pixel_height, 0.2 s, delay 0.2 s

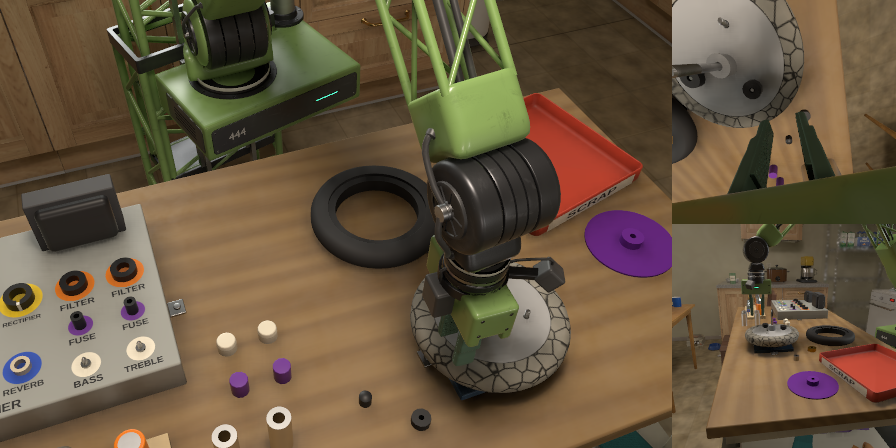R 139 669 438, -1 100 0, 29 0 -96, 30. Base. Camera 769, 0 73 68, 100 0 0

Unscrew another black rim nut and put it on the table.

R468325105500568500499 B500500500
